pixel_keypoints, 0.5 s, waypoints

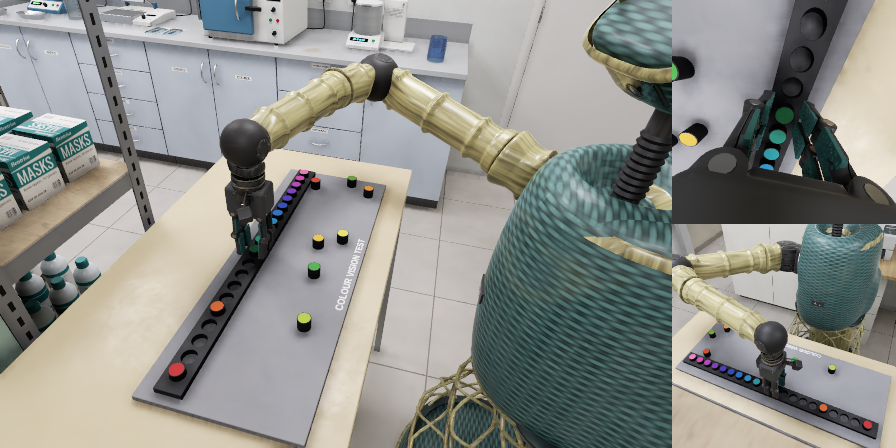R -172 40 889, -4 79 61, -97 -19 17, 36. Camera 1486, 4 -80 -60

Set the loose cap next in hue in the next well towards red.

R449455456463533459438525460
